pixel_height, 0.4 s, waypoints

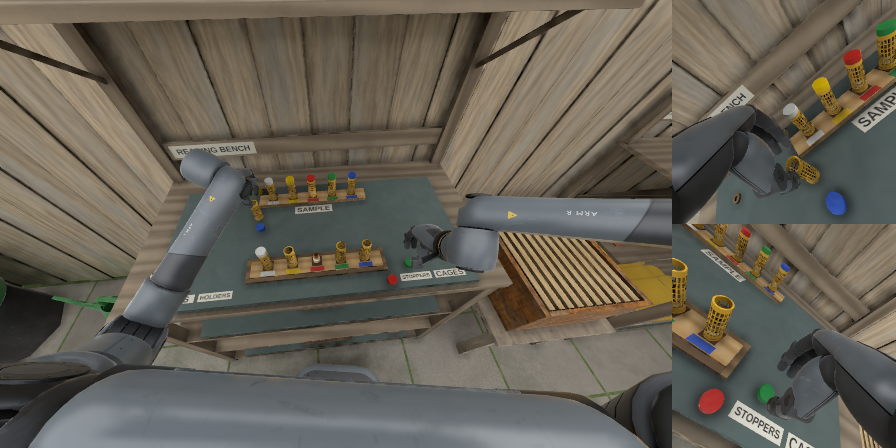R 213 537 305, 0 100 0, -10 0 99, 38, tips 17 19 124, 26 74 125, 6 74 125, -13 40 66. L -263 504 484, 0 100 0, 2 0 -100, 35, tips 17 -21 124, 26 -72 125, 6 -72 125, -13 -40 67. Base. Head 3 53. Camera 620, 0 80 60, 100 0 0

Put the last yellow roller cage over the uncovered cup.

R413254077500500500501t500500500i500501500m500501500r500500499 L250196115500500500499t500499500i500500500m500500500r500500499 B500500500 E501500
